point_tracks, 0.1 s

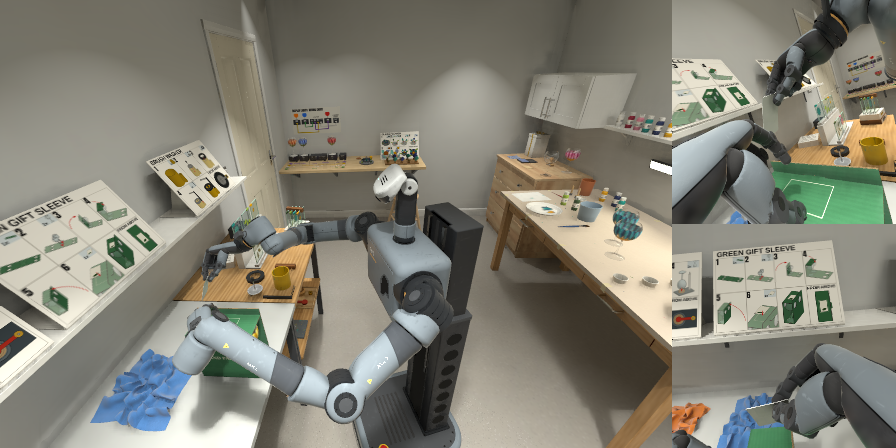R -401 167 886, -32 94 -16, -91 -25 33, 0, tips 17 41 123, 24 52 124, 6 45 66, -13 43 59. L -357 297 847, 7 45 89, 62 68 -39, 29, tips 18 -15 124, 26 -78 125, 6 -43 75, -13 -40 67. Base. Camera 924, -6 -88 -48
0: (222.5, 239.9, 0.905)
1: (210.6, 276.8, 0.883)
2: (205.8, 274.8, 0.889)
3: (0.017, 0.041, 0.123)
4: (0.024, 0.052, 0.124)
5: (0.006, 0.045, 0.066)
6: (-0.013, 0.043, 0.059)
10: (197.0, 315.0, 0.740)
11: (220.9, 327.8, 0.837)
12: (213.4, 314.5, 0.856)
13: (0.018, -0.015, 0.124)
14: (0.026, -0.078, 0.125)
15: (0.006, -0.043, 0.075)
16: (-0.013, -0.040, 0.067)
base: (0.000, 0.000, 0.000)

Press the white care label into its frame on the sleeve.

0: (222.6, 239.9, 0.904)
1: (210.6, 276.8, 0.882)
2: (205.8, 274.8, 0.889)
3: (0.019, 0.045, 0.121)
4: (0.024, 0.047, 0.122)
6: (-0.014, 0.042, 0.059)
10: (197.0, 315.0, 0.740)
11: (220.6, 327.0, 0.838)
12: (213.9, 315.2, 0.855)
13: (0.066, -0.054, 0.109)
14: (0.030, -0.120, 0.114)
15: (0.006, -0.075, 0.116)
16: (-0.014, -0.053, 0.097)
